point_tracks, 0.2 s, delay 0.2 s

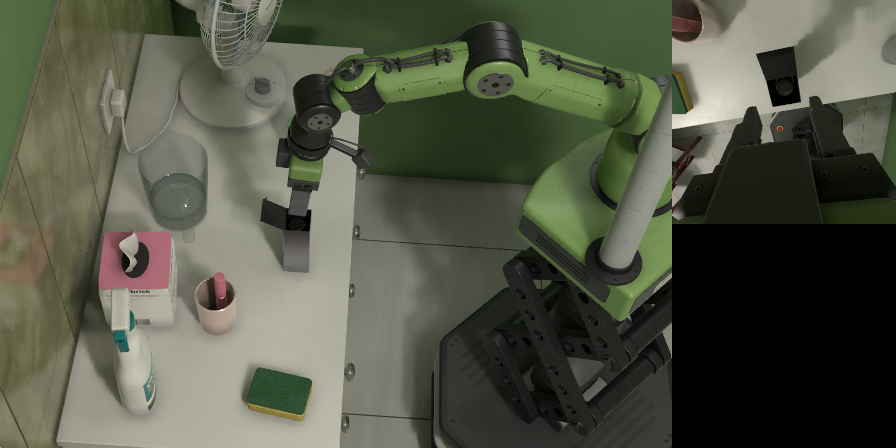R -59 -51 1818, -14 56 81, 6 -82 58, 55. Camera 1661, 3 -58 -82
0: (307.4, 145.7, 1.720)
1: (296.7, 210.3, 1.796)
2: (300.5, 173.2, 1.840)

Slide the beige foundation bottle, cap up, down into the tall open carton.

0: (324.3, 122.7, 1.678)
1: (311.9, 199.7, 1.743)
2: (317.0, 143.1, 1.808)
